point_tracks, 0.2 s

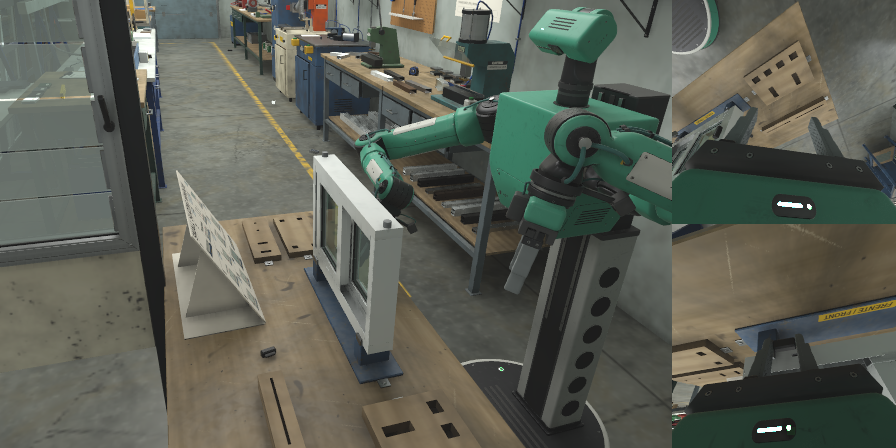R 58 93 1402, -48 83 28, 25 43 -87, 33. L 265 72 757, -25 90 36, -38 25 -89, 76. Base. Camera 1577, 2 -90 -44
0: (378.3, 220.2, 1.369)
1: (353.5, 252.5, 1.425)
2: (359.1, 262.0, 1.380)
10: (548.4, 197.4, 0.714)
11: (513.2, 284.1, 0.715)
12: (517.5, 261.9, 0.800)
base: (0.000, 0.000, 0.000)

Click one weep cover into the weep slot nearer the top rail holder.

0: (376.8, 221.8, 1.354)
1: (352.2, 255.8, 1.404)
2: (357.5, 263.7, 1.366)
10: (548.5, 197.1, 0.714)
11: (513.2, 283.8, 0.715)
12: (517.6, 261.6, 0.800)
